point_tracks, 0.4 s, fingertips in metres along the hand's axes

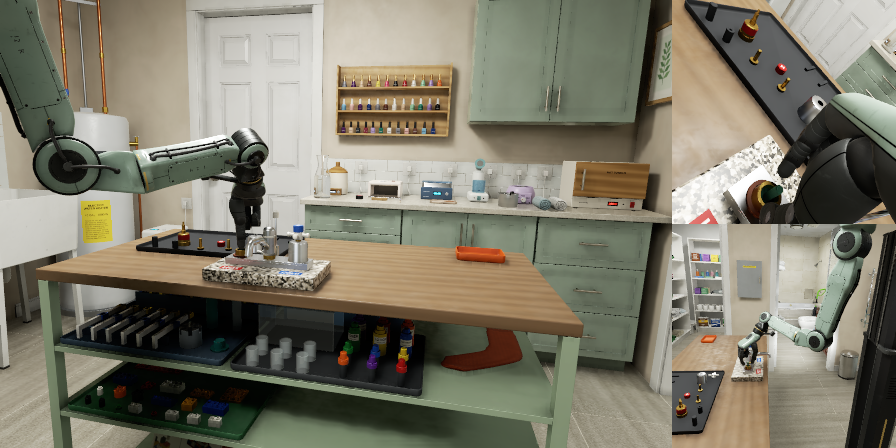R -241 40 1103, -3 99 17, -20 -17 97, 17, tips 20 31 148, 20 82 150, 8 52 90, -13 48 80. Base. Camera 1143, 2 -99 -17
0: (240.0, 191.7, 1.082)
1: (240.4, 240.2, 1.085)
2: (240.6, 237.2, 1.120)
3 thumb: (0.020, 0.031, 0.148)
4 index: (0.020, 0.082, 0.150)
5 middle: (0.008, 0.052, 0.090)
6 ring: (-0.013, 0.048, 0.080)
base: (0.000, 0.000, 0.000)

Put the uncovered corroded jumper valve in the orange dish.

0: (240.0, 192.4, 1.083)
1: (240.5, 240.4, 1.091)
2: (240.7, 238.3, 1.116)
3 thumb: (0.020, 0.041, 0.146)
4 index: (0.021, 0.069, 0.147)
5 middle: (0.008, 0.052, 0.088)
6 ring: (-0.013, 0.048, 0.078)
